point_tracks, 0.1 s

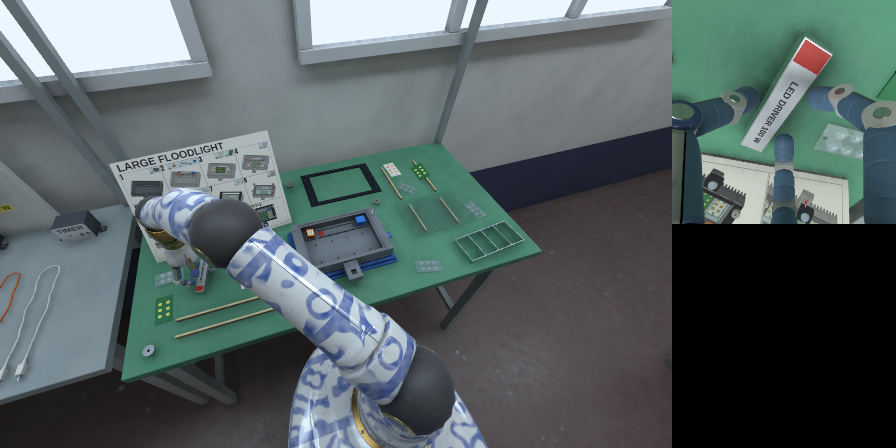R -389 135 808, -1 63 78, -99 11 -9, 45, tips 0 -31 146, 26 15 146, -27 16 146. Base. Camera 1538, 0 -64 -77
0: (180.1, 246.5, 0.715)
1: (209.6, 269.1, 0.811)
2: (185.8, 271.9, 0.805)
3: (0.000, -0.031, 0.146)
4: (0.026, 0.015, 0.146)
5: (-0.027, 0.016, 0.146)
base: (0.000, 0.000, 0.000)

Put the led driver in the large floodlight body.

0: (181.2, 247.8, 0.719)
1: (210.5, 270.1, 0.816)
2: (186.6, 272.9, 0.810)
5: (-0.027, 0.015, 0.146)
